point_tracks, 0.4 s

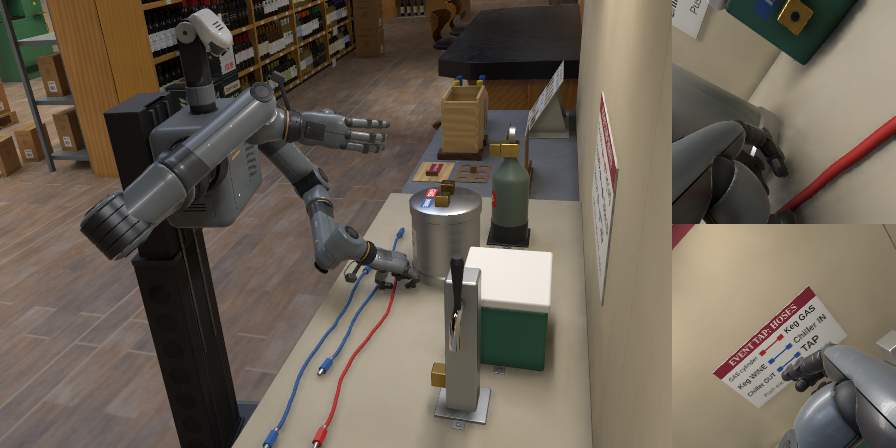R 50 -208 1275, 67 -15 73, 73 35 -59, 96, tips 17 -13 122, 29 106 123, 6 107 125, -18 107 121. L 170 168 1653, 26 69 68, -97 21 16, 17, tips 16 -23 107, 26 -70 109, 6 -44 75, -13 -40 67. Base. Camera 872, -9 -90 -42
0: (319.6, 124.6, 1.187)
1: (338.9, 115.5, 1.309)
2: (381.1, 129.7, 1.240)
3: (0.017, -0.013, 0.122)
4: (0.029, 0.106, 0.123)
5: (0.006, 0.107, 0.125)
6: (-0.018, 0.107, 0.121)
10: (389.7, 256.5, 1.572)
11: (391.8, 287.0, 1.656)
12: (405.4, 284.4, 1.650)
13: (0.016, -0.023, 0.107)
14: (0.026, -0.070, 0.109)
15: (0.006, -0.044, 0.075)
16: (-0.013, -0.040, 0.067)
base: (0.000, 0.000, 0.000)

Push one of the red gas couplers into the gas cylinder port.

0: (319.8, 124.7, 1.187)
1: (339.1, 115.6, 1.309)
2: (381.3, 129.8, 1.241)
10: (389.5, 259.4, 1.577)
11: (391.4, 289.8, 1.661)
12: (405.2, 287.1, 1.655)
13: (0.017, -0.022, 0.108)
